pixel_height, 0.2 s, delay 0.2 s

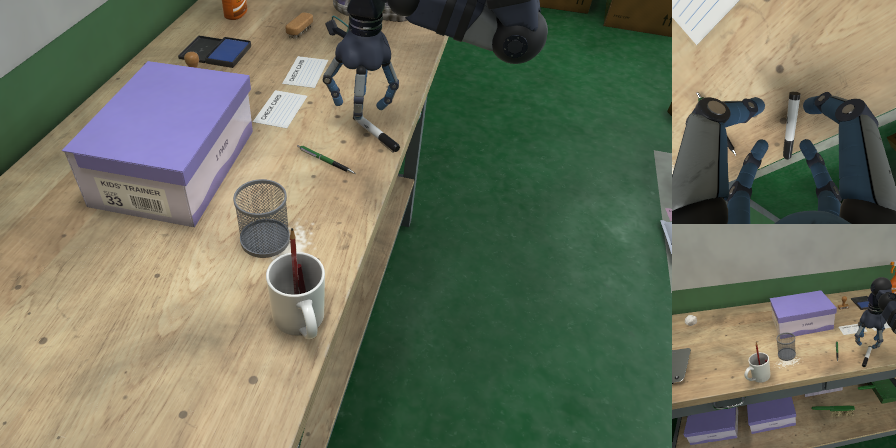R 48 632 984, -3 100 0, 99 3 -11, 65, tips 0 -41 147, 41 0 147, 0 41 147, -41 0 147. Base. Camera 698, 0 70 71, 100 0 0

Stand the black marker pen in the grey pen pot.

R363100059500509497501t500500500i500500500m500500500r500500500 B500500500
